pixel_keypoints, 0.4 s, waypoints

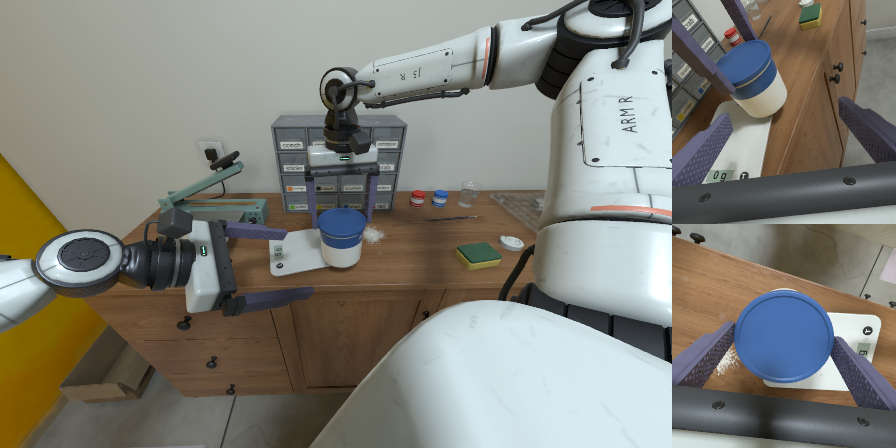R 13 -11 519, 1 82 58, -98 11 -14, 115. L -84 70 419, 72 10 69, 45 69 -57, 128. Camera 1240, 0 -82 -58

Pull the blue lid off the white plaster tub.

R499424502523493501473500504 L408579607487592607447523580
